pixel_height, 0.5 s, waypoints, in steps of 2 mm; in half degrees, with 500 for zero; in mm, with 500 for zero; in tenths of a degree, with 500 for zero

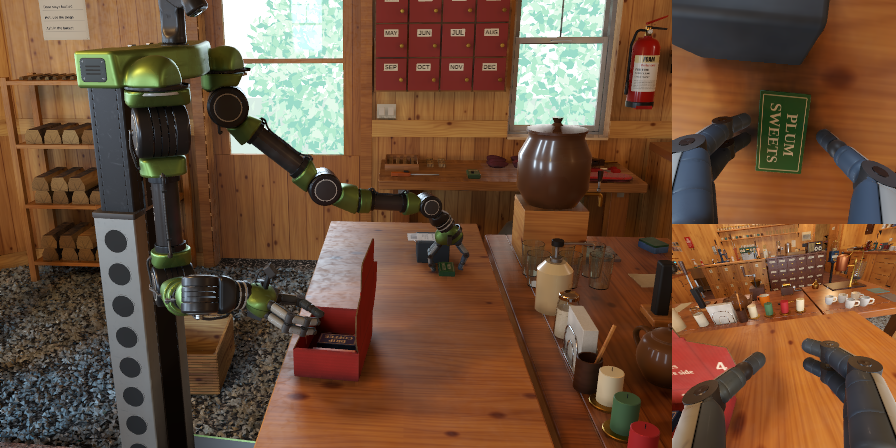R -52 599 1251, 93 32 -17, -18 1 -98, 40, tips 0 -29 145, 12 28 147, -12 28 146. L 361 808 2084, 1 98 18, 100 0 -9, 71, tips 0 45 145, 12 -44 147, -12 -44 147. Base. Camera 1650, 0 30 95, 100 1 0

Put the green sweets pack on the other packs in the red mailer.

R312318525500500500501i500500500m500500500 L446265420500500500489t500494500i500506500m500506500 B500500500
